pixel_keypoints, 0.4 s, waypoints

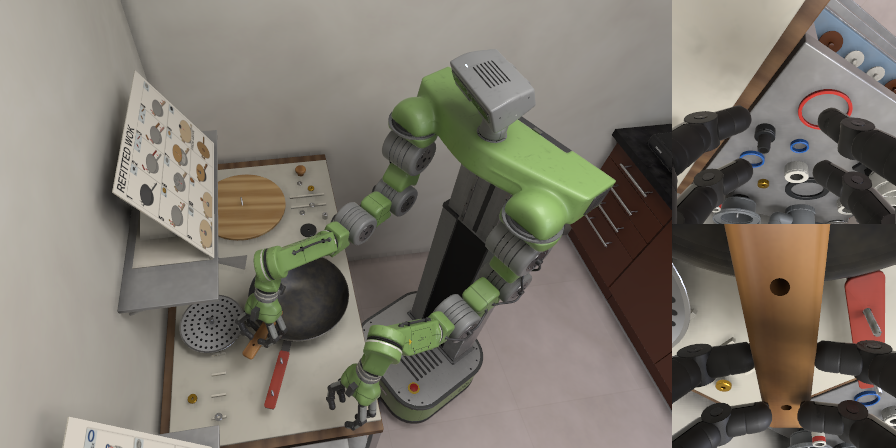R -208 308 1272, -20 84 50, 88 38 -28, 27, tips 18 -21 131, 18 22 130, -18 15 128, -18 -15 128. L 24 451 1141, -32 78 55, 66 59 -46, 39, tips 18 27 147, 18 -28 147, -18 -27 146, -18 27 147. Base. Camera 1327, 2 -63 -78

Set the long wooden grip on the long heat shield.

R430644483423694478435697485t500508497i500490496m500496499r500504499 L526732500518792498500760501i500499500m500500500r500499500 B500500500
